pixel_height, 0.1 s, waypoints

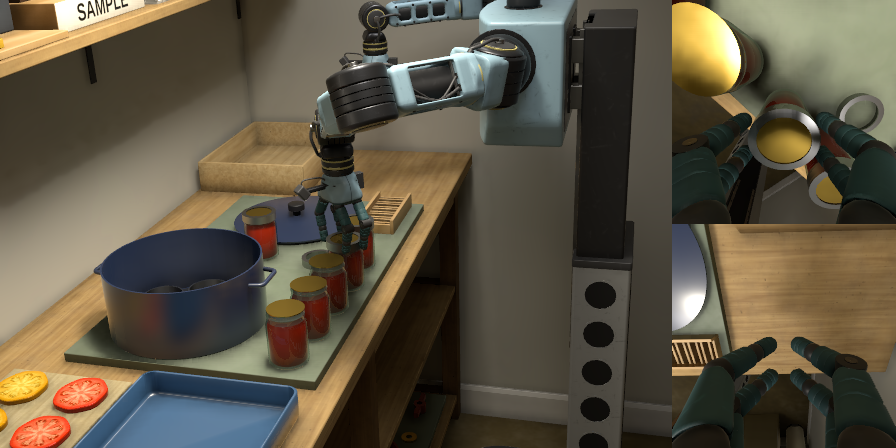R 68 568 2195, 0 100 0, 31 0 95, 13, tips 19 -14 131, 19 14 131, -19 14 131, -19 -14 131. L -27 661 1593, 1 100 0, -50 1 87, 60, tips 20 38 130, 19 -39 131, -19 -40 131, -19 40 131. Base. Camera 777, -2 37 93, 100 6 0

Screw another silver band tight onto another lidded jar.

R377106209500500501499t500500500m500499500r500500500 L342231130500501500503t500501500i500499500m500499500r500501500 B500500500
